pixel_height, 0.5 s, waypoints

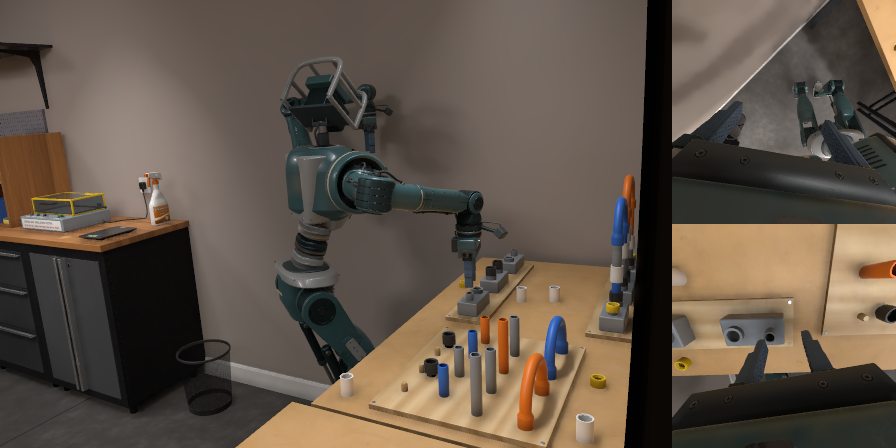R 321 480 1430, -1 100 -1, -34 -1 -94, 48. L 116 173 2141, 0 100 -1, 7 -1 -100, 110. Base. Camera 585, -2 21 98, 100 8 0

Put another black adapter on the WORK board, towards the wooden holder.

R453300096500435501500 L369148412 B500500500
